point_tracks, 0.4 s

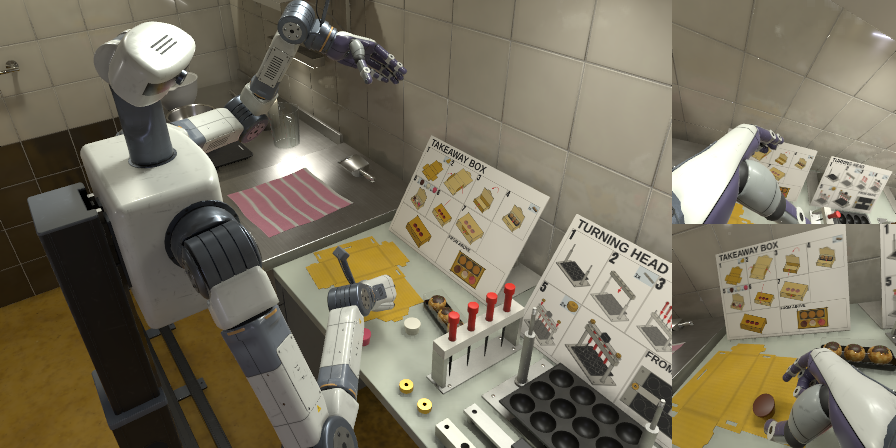R 77 158 1354, -22 21 95, 93 -24 27, 36, tips 15 11 124, 15 82 125, 6 43 74, -10 40 66, -21 39 60. L 106 -324 1231, 59 78 -23, -68 31 -67, 96, tips 15 12 123, 21 -106 124, 4 -106 125, -13 -107 122, -28 -104 102. Base. Camera 953, -6 -83 -55
0: (382.1, 283.7, 1.239)
1: (356.1, 292.0, 1.346)
2: (377.7, 285.7, 1.361)
3: (0.015, 0.011, 0.124)
4: (0.015, 0.082, 0.125)
5: (0.006, 0.043, 0.074)
6: (-0.010, 0.040, 0.066)
7: (-0.021, 0.039, 0.060)
10: (351.2, 35.8, 1.259)
11: (366.8, 78.0, 1.192)
12: (399.7, 70.8, 1.270)
13: (0.015, 0.012, 0.123)
14: (0.021, -0.106, 0.124)
15: (0.004, -0.106, 0.125)
16: (-0.013, -0.107, 0.122)
17: (-0.028, -0.104, 0.102)
base: (0.000, 0.000, 0.000)

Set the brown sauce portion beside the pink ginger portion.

0: (364.4, 293.1, 1.244)
1: (349.6, 292.2, 1.363)
2: (372.9, 290.3, 1.364)
4: (0.015, 0.083, 0.125)
5: (0.006, 0.044, 0.074)
10: (351.1, 35.8, 1.259)
11: (366.8, 78.0, 1.193)
12: (399.7, 70.8, 1.270)
